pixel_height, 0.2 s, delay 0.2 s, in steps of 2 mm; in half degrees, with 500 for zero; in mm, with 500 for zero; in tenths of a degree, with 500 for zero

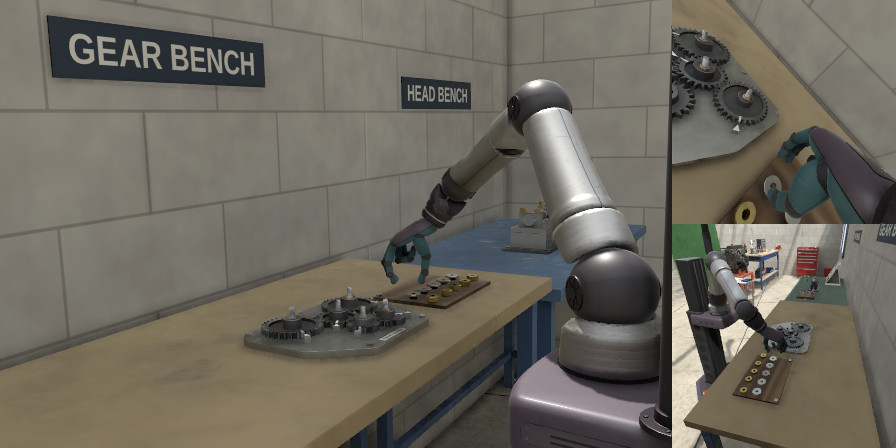R 148 332 1457, 0 100 0, -96 0 27, 44, tips 15 17 124, 23 76 125, 7 76 125, -10 40 66, -21 39 59. Base. Camera 1241, 0 14 99, 100 3 0

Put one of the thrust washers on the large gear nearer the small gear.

R412283445500504500500t500500500i500500500m500500500r500500500l500500499 B500500500
